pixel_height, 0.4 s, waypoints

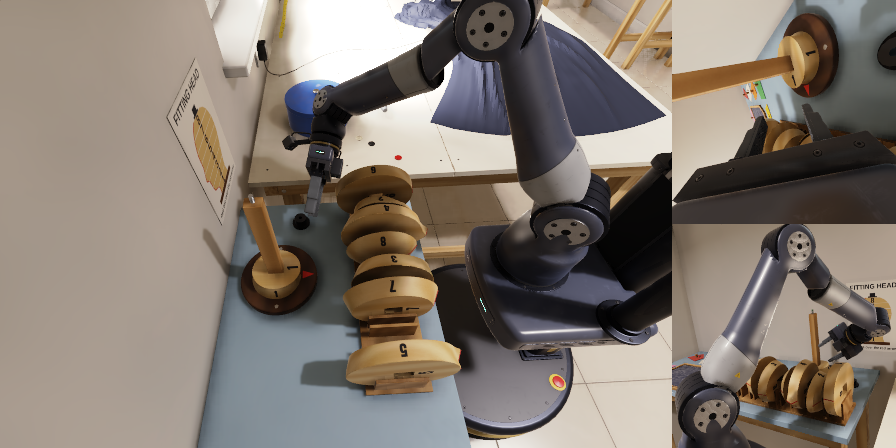R -66 508 437, -21 54 -81, -1 83 56, 53. Base. Camera 627, -3 79 61, 100 3 0

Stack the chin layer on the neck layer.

R359192170555504512488
